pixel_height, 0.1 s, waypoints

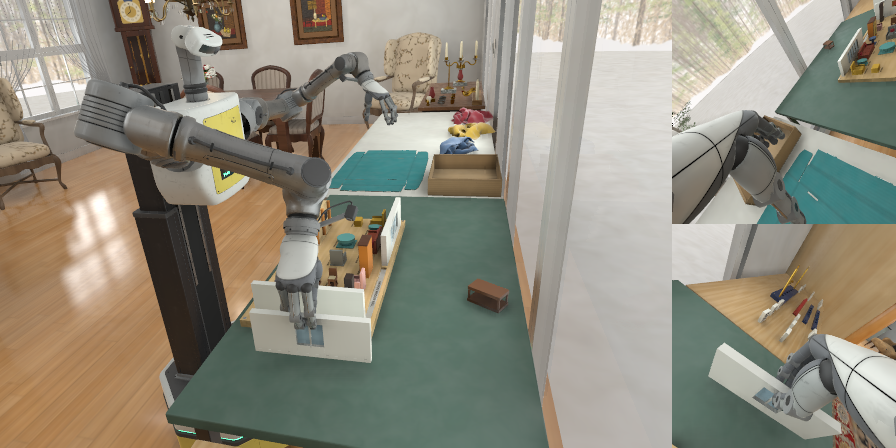R -85 480 672, 0 100 0, -20 0 -98, 8, tips 16 37 134, 25 62 135, 6 62 135, -11 43 66. L 131 360 1748, 0 100 0, -72 0 70, 104, tips 9 10 133, 25 -112 135, 6 -113 135, -11 -113 131. Base. Camera 596, -3 41 91, 100 8 0

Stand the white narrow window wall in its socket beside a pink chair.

R312298145500489500492t503526489i497486495m499488494r500500498 L376119236500499500500t500500500 B500500500
